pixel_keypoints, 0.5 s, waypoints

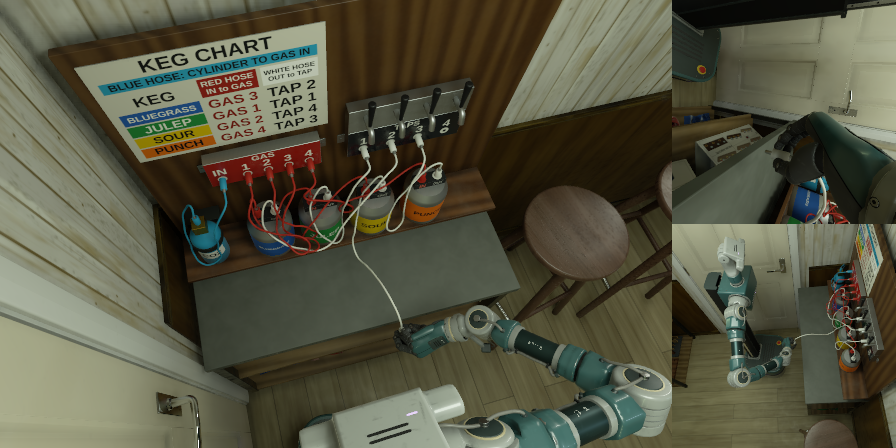R 176 282 1199, -56 -17 81, -63 73 -28, 10, tips 15 34 124, 24 58 126, 7 59 125, -10 42 56, -22 41 51. Base. Camera 2057, 0 -42 -91

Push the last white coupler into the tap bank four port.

R640656424596615403593626411t501518494i498491497m500491496r500500500l501499501 B500500500
